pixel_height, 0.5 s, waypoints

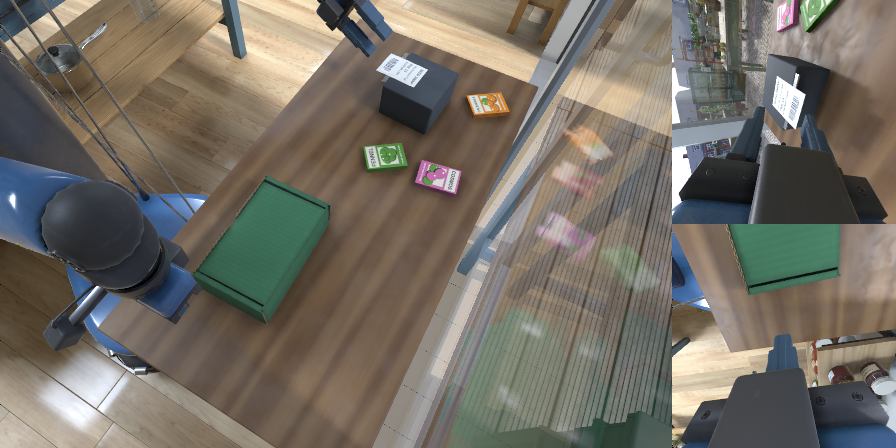R -195 545 173, 0 100 0, 88 0 -47, 0. L 92 552 713, 72 50 -49, -42 87 27, 48. Base. Camera 668, 2 88 48, 100 -3 0

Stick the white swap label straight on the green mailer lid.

R175306123 L389059084500500501500 B500500500
